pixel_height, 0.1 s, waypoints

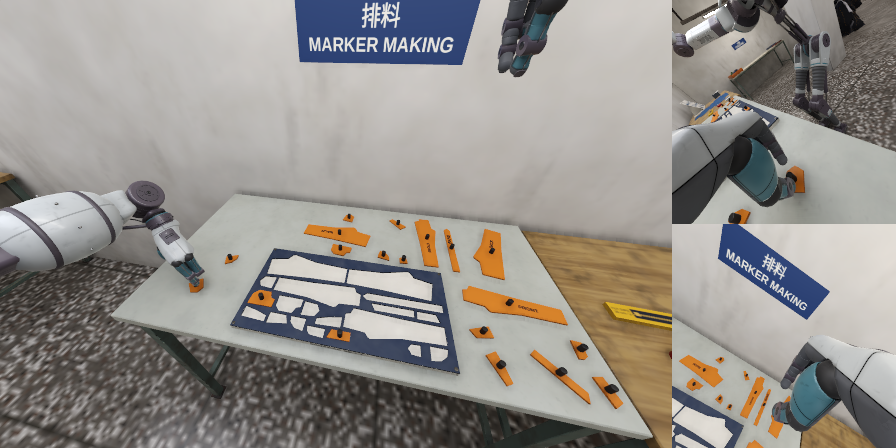R 263 24 415, 0 100 0, 20 0 98, 13, tips 21 34 153, 23 82 155, 8 54 93. L -433 557 434, 6 100 -4, -80 8 59, 12, tips 21 -36 153, 23 -81 155, 9 -55 93. Base. Camera 604, 0 63 78, 100 0 0

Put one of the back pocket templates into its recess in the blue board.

R514058579500500500499t500500500i500499499m500501501 L192279035500498500494t500496500i500504500m500500500 B499499500
